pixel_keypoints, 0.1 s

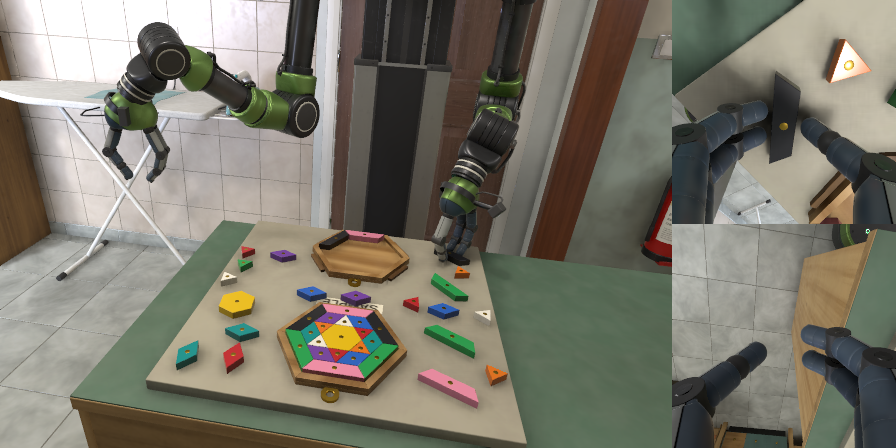R -380 -101 883, -5 89 45, 100 1 9, 27, tips 0 -23 145, 12 22 147, -12 22 147. L 226 52 900, -5 89 45, -72 28 -63, 27, tips 0 22 146, 12 -21 147, -12 -21 146. Base. Camera 1307, 5 -89 -45

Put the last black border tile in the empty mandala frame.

R295329500292420500317421500t500501500i500500500m500501500 L623455500607541504618533496t500494500i500504500m500504500 B500500500
